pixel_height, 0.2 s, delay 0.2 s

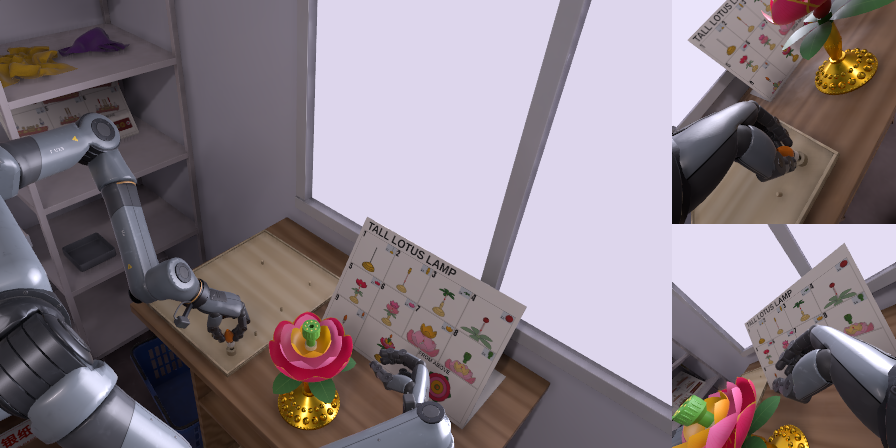R 131 849 686, -69 24 68, 70 -1 71, 12, tips 17 33 123, 25 61 125, 6 61 124, -13 40 67. L -197 965 842, 0 100 1, -93 0 -36, 15, tips 16 -29 123, 25 -59 124, 6 -61 124, -13 -40 60. Base. Camera 1034, 3 60 80, 100 -5 0

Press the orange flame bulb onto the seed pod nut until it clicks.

R381361185500500500501t500500500i500500500m500500501r500500500 L227319119500500500486t501488496i499506498m500506497r500499498
